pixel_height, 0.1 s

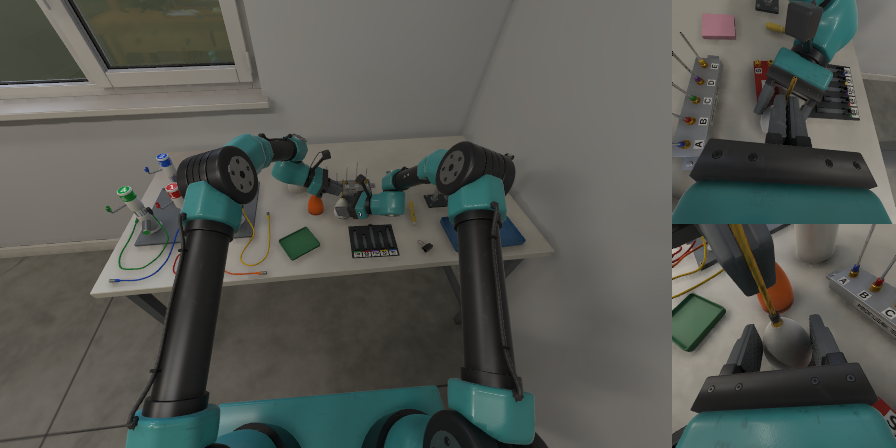R 25 691 702, -88 34 34, 36 0 93, 58. L 6 615 702, 88 47 0, 0 0 -100, 3. Camera 739, 0 75 66, 100 0 0

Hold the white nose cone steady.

R342204048500500500490 L337188121500519501498
